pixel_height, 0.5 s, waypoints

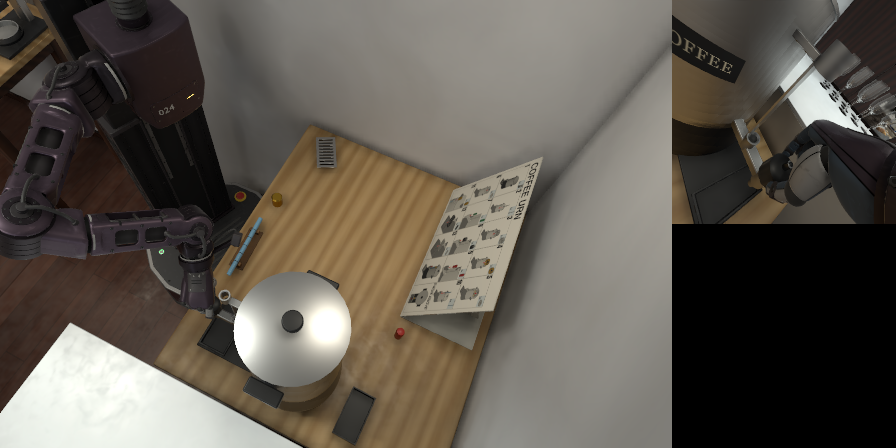R -211 963 310, 0 100 1, 3 1 -100, 18, tips 11 18 104, 12 59 105, 5 38 53, -9 36 47, -18 35 43. Base. Camera 1152, 4 88 47, 100 -5 0

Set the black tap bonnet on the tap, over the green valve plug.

R210304189500514500485t502518496i503481494m500500501r500500500l501499501 B500500500
